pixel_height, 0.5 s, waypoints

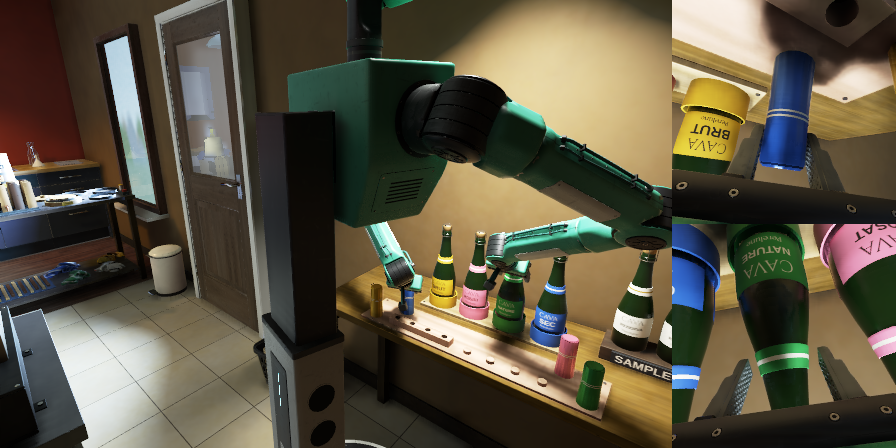R 548 515 1080, 50 64 58, -75 -1 67, 69. L 240 611 1185, 29 64 71, -92 -1 38, 42. Base. Camera 700, -1 30 96, 100 2 0

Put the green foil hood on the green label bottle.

R520280196500500500497 L411274146500501499499 B500500500
